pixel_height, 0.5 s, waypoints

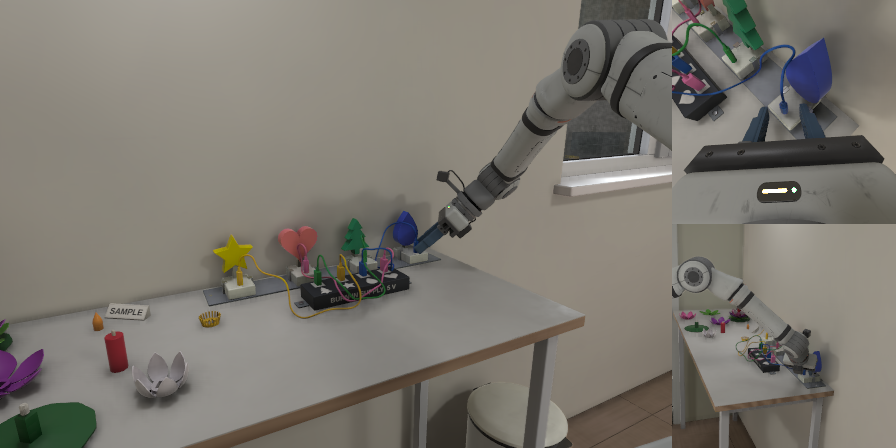R 196 293 932, -69 70 18, 25 0 97, 44. Camera 339, -1 25 97, 100 2 0

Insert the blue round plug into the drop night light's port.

R442207140500500500500
